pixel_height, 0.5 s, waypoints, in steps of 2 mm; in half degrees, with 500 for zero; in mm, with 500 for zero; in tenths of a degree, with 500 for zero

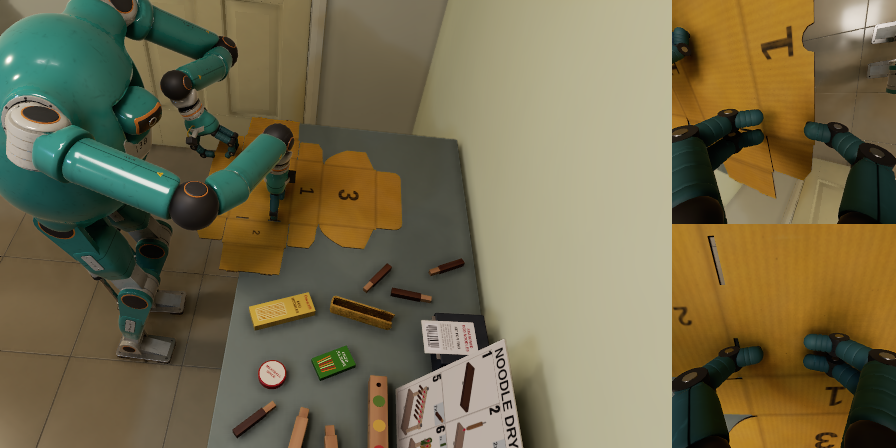R -49 1104 940, 0 100 -1, 4 1 100, 39, tips 0 -29 129, 12 27 130, -12 27 130. L -205 1080 1089, 42 90 -7, -88 43 20, 40, tips 0 29 130, 12 -28 131, -12 -28 131. Base. Camera 1956, 8 77 63, 100 -10 0

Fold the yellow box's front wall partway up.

R275207423500500500503t500500500i500503502m500503503 L214160431498491501501t500500500i500500501m500500501 B500500500
